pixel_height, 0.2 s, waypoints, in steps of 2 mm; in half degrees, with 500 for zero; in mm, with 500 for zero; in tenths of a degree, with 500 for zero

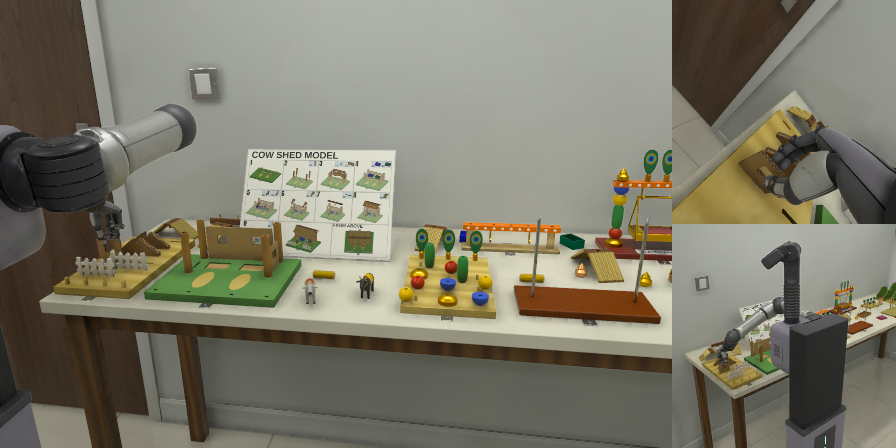R -569 439 1255, 0 100 -1, 20 1 98, 16, tips 12 25 104, 20 54 105, 6 54 105, -8 34 55. Base. Camera 1296, -1 32 95, 100 3 0

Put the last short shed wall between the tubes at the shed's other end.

R108239427500500500499t500502500i500497500m500498500r500500500 B500500500
